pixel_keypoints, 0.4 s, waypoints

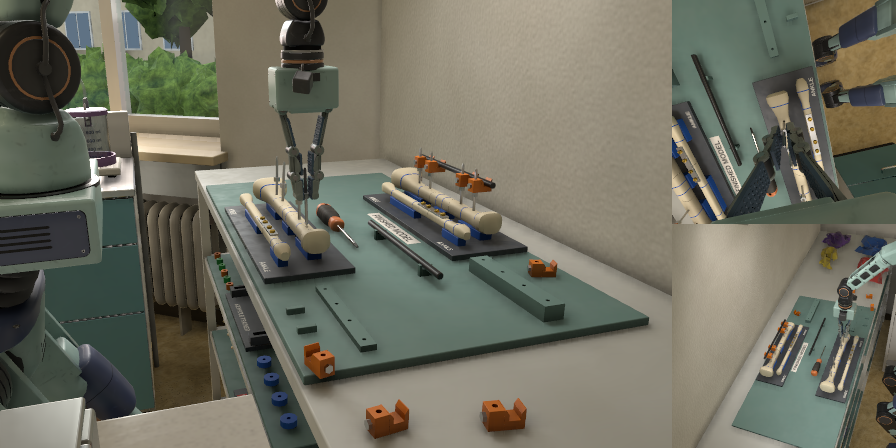R -48 -60 959, 1 95 30, -95 10 -29, 11. Base. Camera 357, 0 -96 -29

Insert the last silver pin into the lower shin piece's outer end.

R467333502477446501462448503 B500500500
